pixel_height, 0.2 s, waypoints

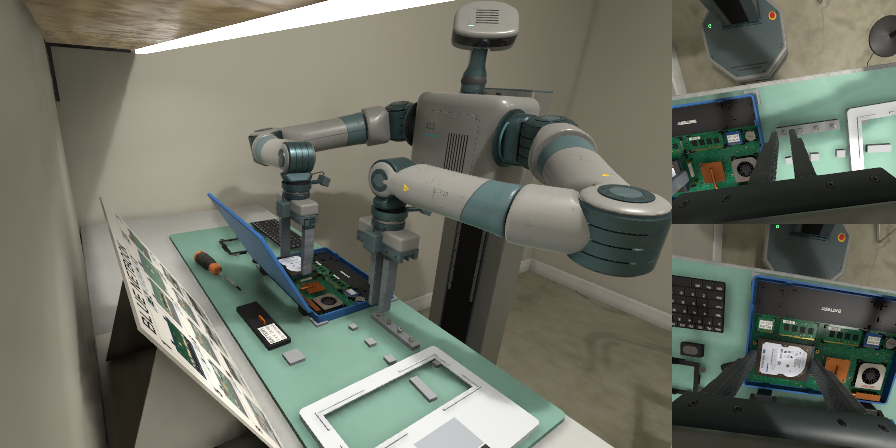R -78 418 872, 0 100 0, 56 0 -83, 99. L 113 411 685, 0 100 0, 55 0 -83, 20. Base. Camera 462, 2 34 94, 100 -6 0

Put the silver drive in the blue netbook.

R294264033500500500490 L379301052500500500500 B500500500
